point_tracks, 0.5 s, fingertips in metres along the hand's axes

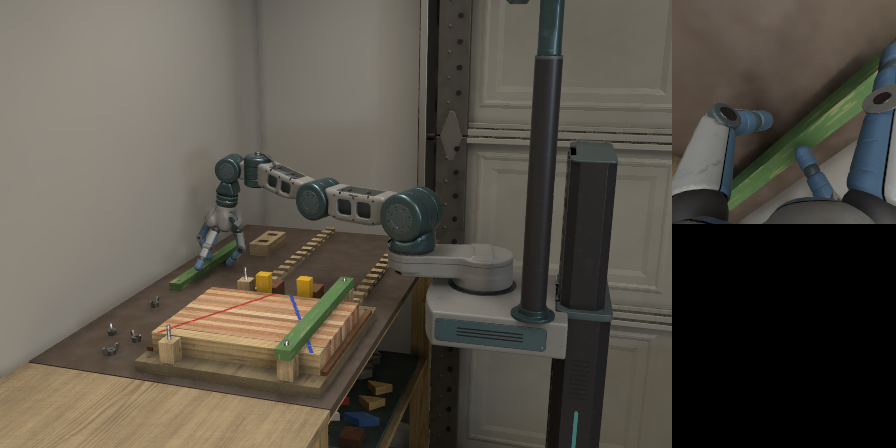R -325 94 2051, -17 93 33, -93 -26 25, 45, tips 0 -31 157, 124 0 138, 0 33 158, -124 0 138. Base. Camera 679, -1 -96 -27
0: (223.6, 216.5, 2.012)
1: (229.0, 259.7, 2.043)
2: (208.3, 253.4, 2.060)
3 thumb: (0.000, -0.031, 0.157)
4 index: (0.124, 0.000, 0.138)
5 middle: (0.000, 0.033, 0.158)
6 ring: (-0.124, 0.000, 0.138)
base: (0.000, 0.000, 0.000)

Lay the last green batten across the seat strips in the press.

0: (218.9, 221.2, 1.955)
1: (229.6, 265.2, 1.981)
2: (208.9, 261.9, 1.999)
4 index: (0.123, 0.000, 0.138)
5 middle: (0.000, 0.031, 0.158)
